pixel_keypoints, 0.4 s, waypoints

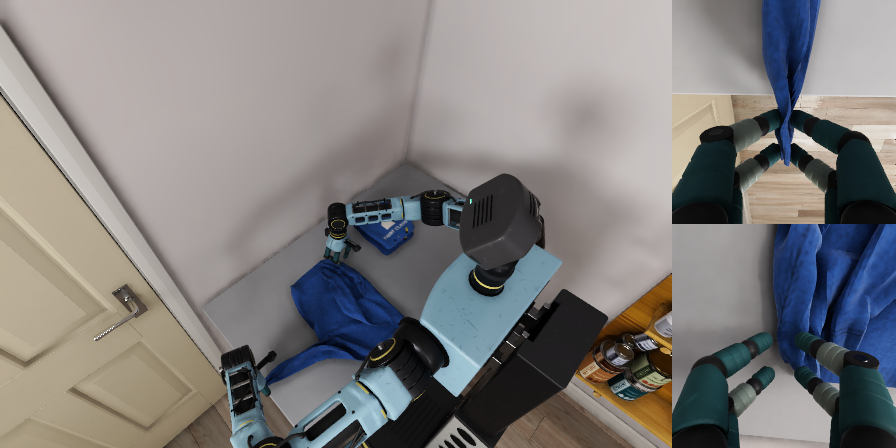R 9 119 1337, 1 65 76, -60 62 -51, 19, tips 18 -18 131, 19 17 131, -19 18 131, -19 -17 131. L -229 472 1038, 1 64 77, 69 55 -47, 1, tips 18 11 129, 19 -7 128, -19 -8 129, -19 8 129. Base. Camera 1146, -2 -65 -76

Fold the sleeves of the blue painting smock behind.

R503523511507546512500560507t500500500i500501500m500500500r500499500 L411725500420748502418744498t501482491i500525485m500525484r500475484 B500500500
